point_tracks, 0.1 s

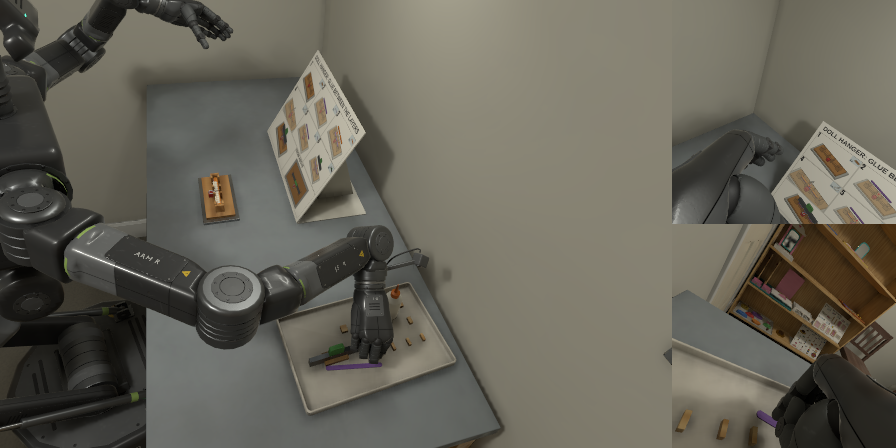R 76 258 861, -7 84 54, 10 55 -83, 0, tips 21 43 81, 17 48 124, 6 43 75, -10 40 66, -22 39 60. L -301 -472 1111, 68 68 28, -30 61 -74, 96, tips 15 12 123, 21 -106 124, 4 -106 125, -13 -107 122, -28 -104 102. Base. Camera 818, 9 -70 -71
0: (381.7, 309.8, 0.797)
1: (373.0, 350.6, 0.870)
2: (374.8, 358.7, 0.853)
3: (0.021, 0.043, 0.081)
4: (0.017, 0.048, 0.124)
5: (0.006, 0.043, 0.075)
6: (-0.010, 0.040, 0.066)
7: (-0.022, 0.039, 0.060)
10: (178.7, -2.6, 1.077)
11: (203.7, 43.3, 1.068)
12: (226.8, 29.9, 1.153)
13: (0.015, 0.012, 0.123)
14: (0.021, -0.106, 0.124)
15: (0.004, -0.106, 0.125)
16: (-0.013, -0.107, 0.122)
17: (-0.028, -0.104, 0.102)
base: (0.000, 0.000, 0.000)

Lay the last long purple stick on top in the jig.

0: (381.0, 320.2, 0.774)
1: (370.4, 351.8, 0.862)
2: (371.9, 361.0, 0.847)
3: (0.022, 0.043, 0.081)
6: (-0.010, 0.040, 0.067)
10: (178.6, -2.6, 1.077)
11: (203.7, 43.4, 1.068)
12: (226.7, 29.9, 1.153)
